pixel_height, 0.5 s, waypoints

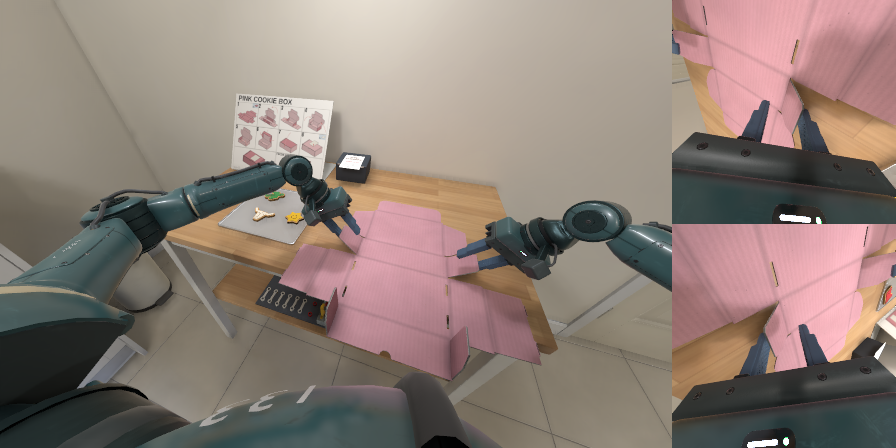R 307 390 338, -44 83 35, -80 -54 28, 41. L 31 390 433, 56 83 -1, -79 55 27, 40. Base. Head 19 40. Camera 446, 0 64 77, 100 0 0

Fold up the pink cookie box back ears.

R439249062500500500499 L373234064500500500499 B500500500
